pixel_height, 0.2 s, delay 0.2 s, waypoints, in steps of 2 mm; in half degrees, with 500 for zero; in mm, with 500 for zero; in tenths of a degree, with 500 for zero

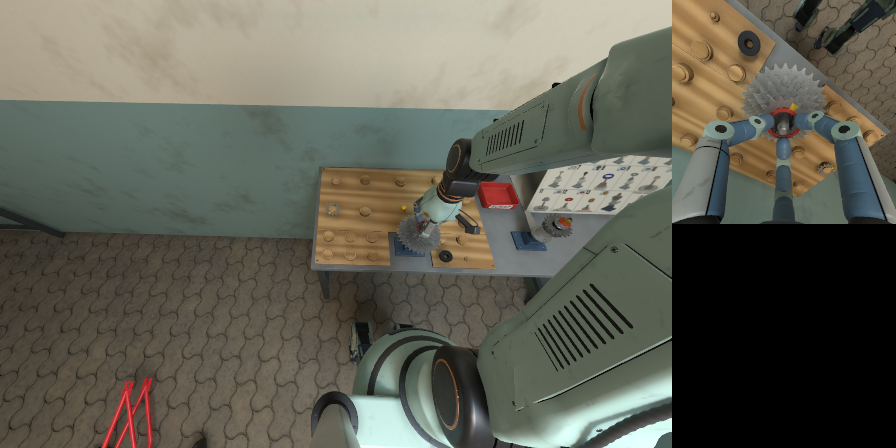R 251 558 289, 0 100 0, -100 0 -7, 28, tips 0 -22 146, 19 11 146, -19 10 146. Base. Camera 1507, 0 89 46, 100 0 0

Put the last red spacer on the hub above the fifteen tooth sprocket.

R425224473501500500486t500504499i494497497m507497497 B500500500
